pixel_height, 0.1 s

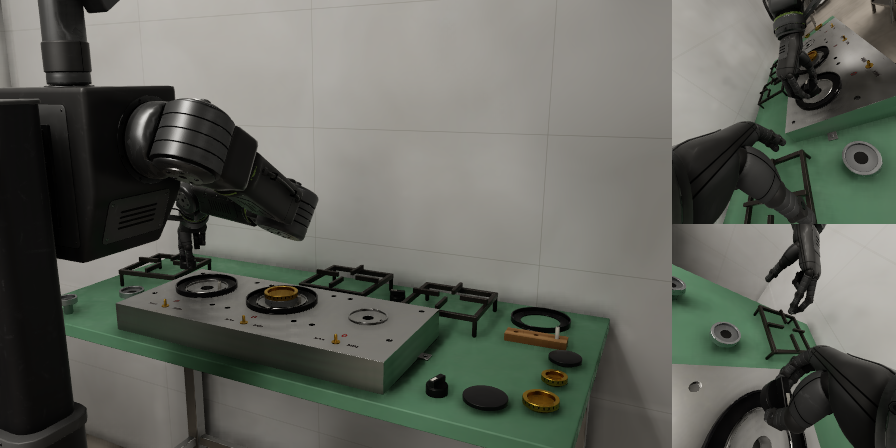R -347 403 1386, 0 100 0, -36 0 93, 29, tips 13 16 104, 20 58 105, 5 58 105, -9 35 47, -18 35 43. L -498 368 1497, 0 100 0, -100 0 -2, 80, tips 13 7 104, 20 -86 105, 5 -86 105, -9 -34 55, -18 -32 50. Base. Camera 521, 0 22 97, 100 1 0

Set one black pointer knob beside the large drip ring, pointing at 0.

R188260116500500500485t502521495i498489497m500491497r500500500l500499500 L137235151500500500501t500500500i500500500m500500500r500500500l500500500 B499500500
